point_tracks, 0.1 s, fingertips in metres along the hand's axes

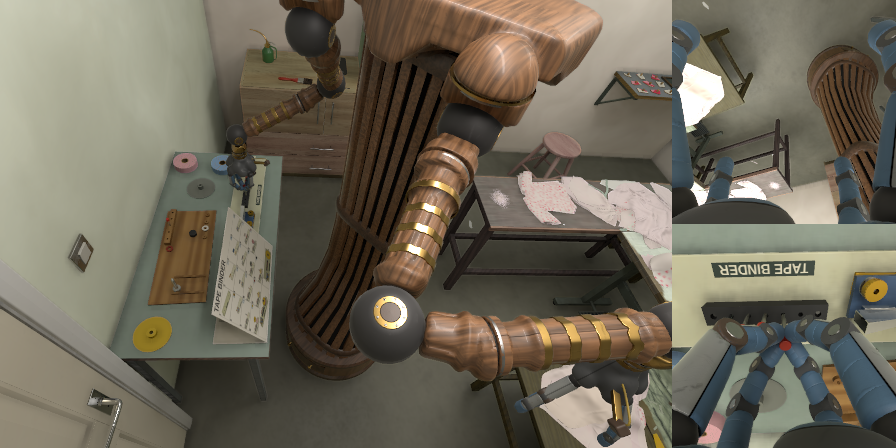R -415 -173 1646, -10 62 78, -69 53 -50, 7, tips 0 -12 178, 14 0 178, 0 14 179, -13 0 178. L 461 322 742, -10 60 79, -90 28 -32, 195, tips 0 110 179, 110 0 179, 0 -110 179, -110 0 179. Base. Camera 1339, 10 -60 -79
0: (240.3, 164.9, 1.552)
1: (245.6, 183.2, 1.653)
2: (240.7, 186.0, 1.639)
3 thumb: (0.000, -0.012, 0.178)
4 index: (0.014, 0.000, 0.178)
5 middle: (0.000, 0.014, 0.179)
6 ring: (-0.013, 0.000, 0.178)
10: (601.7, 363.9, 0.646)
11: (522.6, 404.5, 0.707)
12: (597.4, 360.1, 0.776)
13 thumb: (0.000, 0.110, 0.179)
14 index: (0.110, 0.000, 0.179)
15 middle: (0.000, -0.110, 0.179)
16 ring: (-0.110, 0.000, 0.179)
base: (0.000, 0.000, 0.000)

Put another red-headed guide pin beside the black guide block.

0: (240.5, 165.7, 1.557)
1: (245.0, 184.2, 1.655)
2: (241.5, 186.3, 1.645)
3 thumb: (0.000, -0.001, 0.172)
4 index: (-0.003, 0.000, 0.168)
5 middle: (0.000, -0.005, 0.168)
6 ring: (0.004, 0.000, 0.167)
10: (601.8, 364.0, 0.647)
11: (522.6, 404.6, 0.707)
12: (597.5, 360.1, 0.776)
